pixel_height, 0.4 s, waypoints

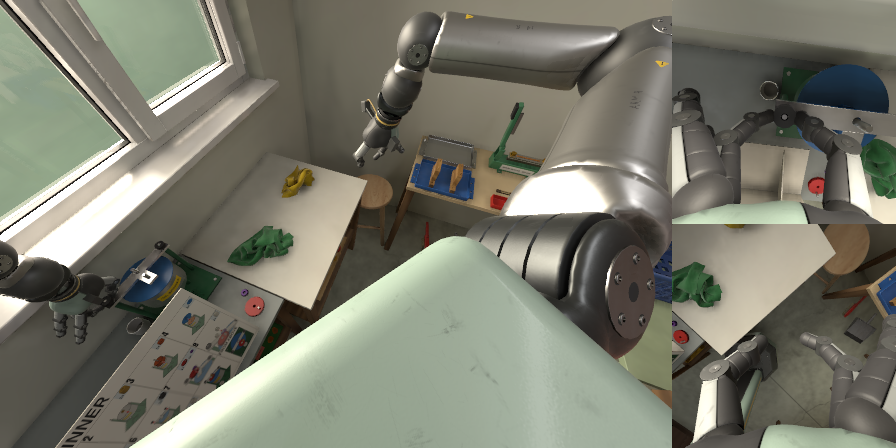R 99 447 522, -13 97 22, 85 0 53, 37, tips 0 -28 145, 23 102 129, 0 26 146, -23 102 129. L -625 624 158, -28 96 6, 32 3 95, 20, tips 0 20 144, 23 -94 137, 0 -17 145, -23 -92 138. Base. Camera 837, 0 84 55, 100 0 0

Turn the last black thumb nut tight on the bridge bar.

R369158392500500500499t500500500i500500500m500500500r500499500 L102301215509565512485t500481492i500512507m500528487r500503502 B500500500
